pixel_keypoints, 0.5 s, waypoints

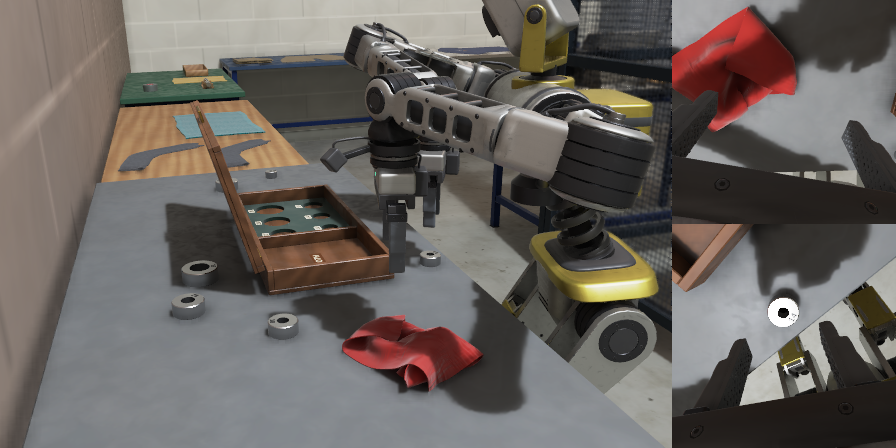R 170 -18 1155, 3 94 34, 25 -34 91, 60. L 80 32 912, 2 94 34, 0 -34 94, 110. Base. Camera 470, -2 -94 -34

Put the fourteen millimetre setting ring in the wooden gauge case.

R593448523
